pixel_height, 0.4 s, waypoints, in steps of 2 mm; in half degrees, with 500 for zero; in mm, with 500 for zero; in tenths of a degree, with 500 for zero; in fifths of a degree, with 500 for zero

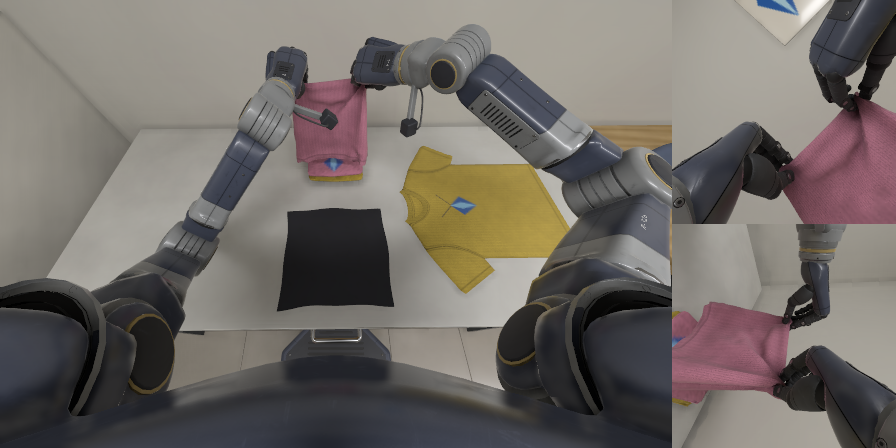R 74 293 552, 2 63 78, -97 -17 17, 0, tips 19 46 124, 20 62 126, 5 56 127, -12 50 122, -28 52 109. L -82 293 552, 0 66 75, -17 74 -65, 0, tips 14 -35 124, 22 -50 126, 2 -50 126, -13 -47 122, -28 -49 109. Base. Head 0 60. Camera 1409, 0 87 50, 100 0 0

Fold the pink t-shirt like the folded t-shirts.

R365076555510492485500t501534481i500479492m500485492r500500500l500500500 L301076555501500500499t506465483i496521489m504512493l500500500 B500500500 E500499
